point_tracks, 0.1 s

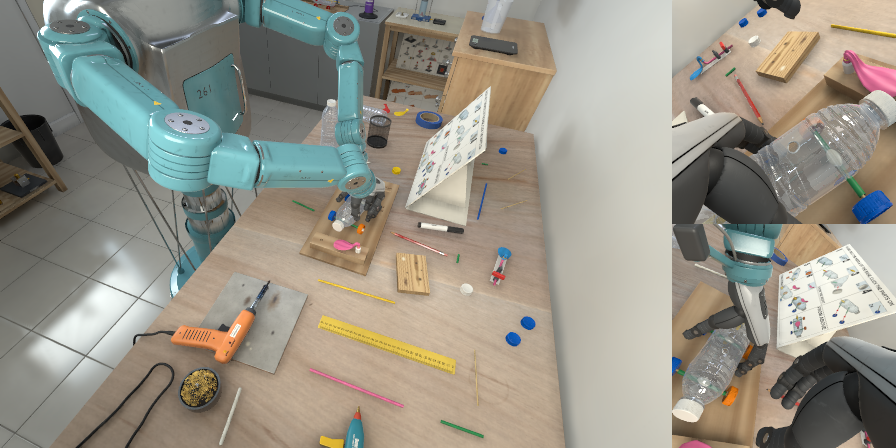R 68 -30 828, -10 68 73, 70 -47 54, 29, tips 15 25 124, 23 69 126, 6 69 125. L 56 -48 1001, -33 67 66, -83 -54 14, 90, tips 15 7 125, 21 -99 126, 4 -98 126. Base. Camera 1471, 7 -69 -72
0: (371.2, 172.6, 0.740)
1: (355.8, 215.5, 0.814)
2: (368.9, 206.5, 0.841)
3: (0.015, 0.025, 0.124)
4: (0.023, 0.069, 0.126)
5: (0.006, 0.069, 0.125)
10: (369.5, 176.0, 0.921)
11: (338.2, 197.2, 1.008)
12: (369.3, 216.7, 0.993)
13: (0.015, 0.007, 0.125)
14: (0.021, -0.099, 0.126)
15: (0.004, -0.098, 0.126)
base: (0.000, 0.000, 0.000)

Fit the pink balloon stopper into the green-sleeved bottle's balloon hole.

0: (369.8, 174.7, 0.741)
1: (356.3, 218.5, 0.813)
2: (368.4, 208.4, 0.841)
3: (0.015, 0.024, 0.124)
10: (370.2, 174.9, 0.918)
11: (338.4, 196.0, 1.006)
12: (370.4, 216.1, 0.990)
13: (0.016, 0.008, 0.125)
14: (0.021, -0.101, 0.125)
15: (0.004, -0.101, 0.125)
